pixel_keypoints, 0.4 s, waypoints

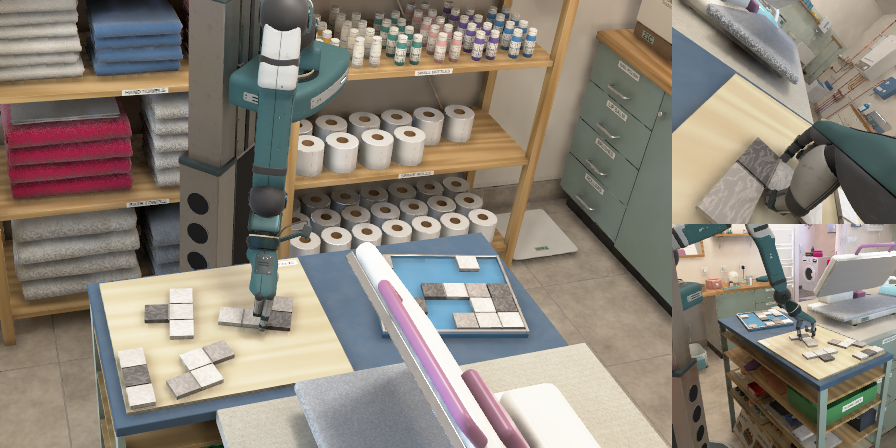R -145 185 1841, -11 82 56, -2 57 -82, 25, tips 11 19 124, 16 74 125, 6 43 64. Base. Camera 2099, 10 -82 -57

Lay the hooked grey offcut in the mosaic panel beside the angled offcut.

R411560508427629497420642505t507519496i501480495m500501499 B500500500
